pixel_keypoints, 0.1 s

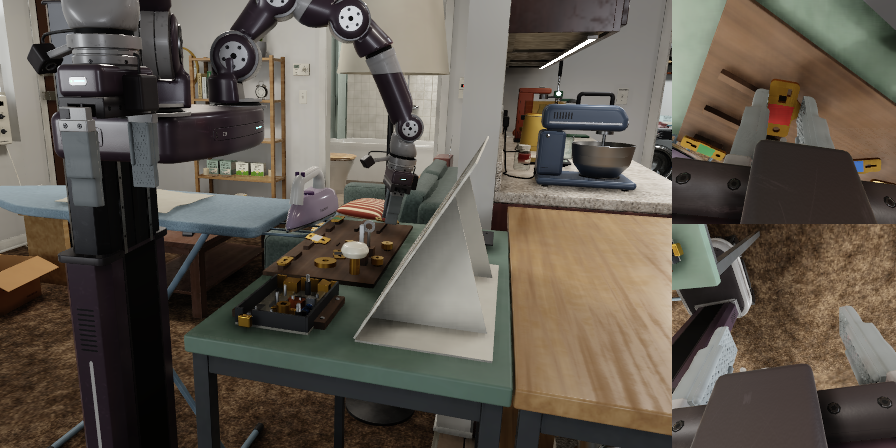R -233 -42 573, -1 97 26, -20 25 -95, 94. L 133 -18 1311, -17 94 29, 9 31 -95, 28. Base. Camera 352, 1 -97 -25

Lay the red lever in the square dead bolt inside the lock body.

R272267500311427500249456500 L558393489553466496552464477 B500500500
